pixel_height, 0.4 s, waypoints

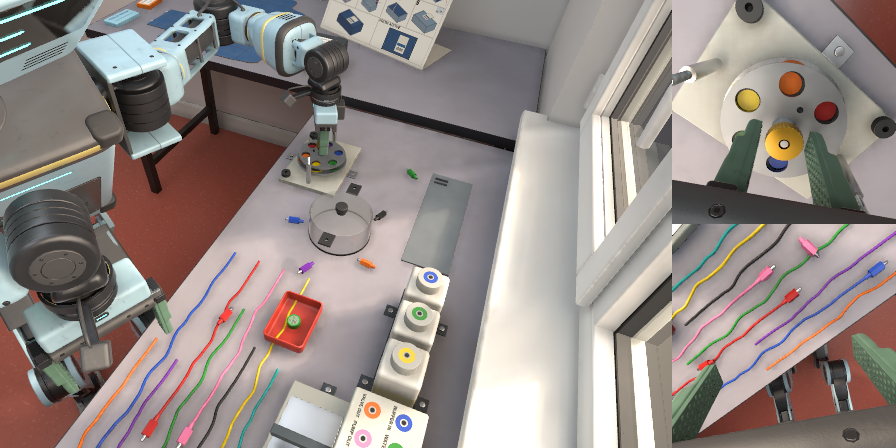R -237 533 270, 0 100 0, -74 0 -67, 110. L 7 664 880, 0 100 0, -9 0 100, 38. Base. Camera 732, 4 73 68, 100 -6 0

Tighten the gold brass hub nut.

R118350199 L322143068500395500500 B500500500
